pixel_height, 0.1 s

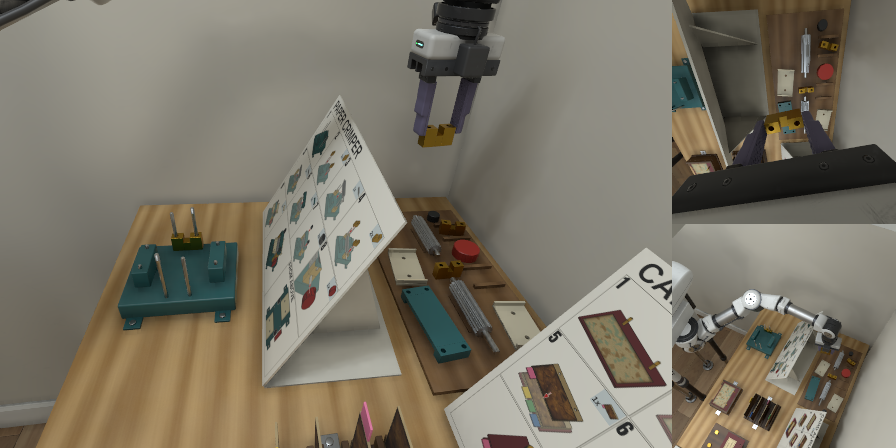R 163 190 543, 0 100 0, 94 0 33, 50. Base. Camera 480, 4 57 82, 100 -7 0

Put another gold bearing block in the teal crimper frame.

R410104320499503500488
